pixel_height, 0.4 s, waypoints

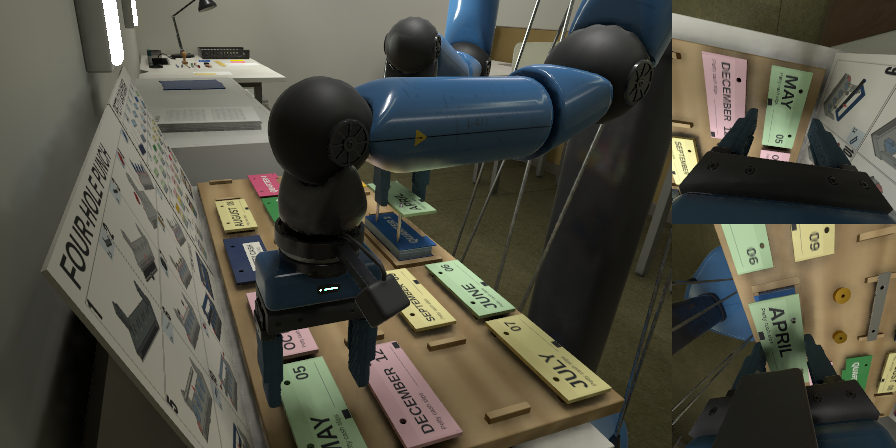R 110 267 714, 1 100 0, -94 1 -34, 55. L -9 303 337, 0 100 0, -94 0 -34, 71. Base. Camera 372, 1 41 91, 100 -3 0

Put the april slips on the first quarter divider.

R399199096500500500494 L315383059 B500500500
